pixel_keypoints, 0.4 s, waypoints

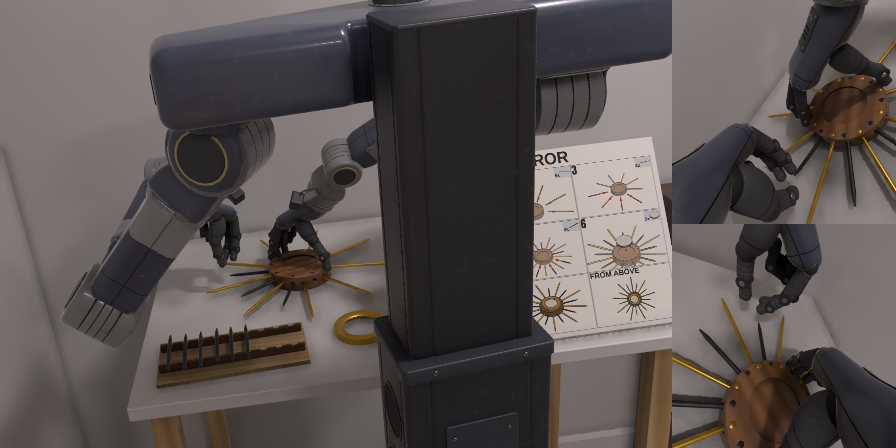R -72 71 1464, 9 92 39, -81 -15 56, 96, tips 16 -21 118, 21 110 122, 4 108 124, -13 103 122, -28 101 104. L -207 62 1422, 6 91 41, -33 41 -85, 11, tips 15 -34 124, 24 -60 126, 6 -60 125, -10 -40 65, -21 -39 60. Base. Camera 1479, -9 -91 -40

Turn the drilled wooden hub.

R455465494481564489444539501t500493496i500511493m500513492r500513494l500510493 L382478458387573462397564456t500500500i500501500m500500500r500499500l500500499 B500500500
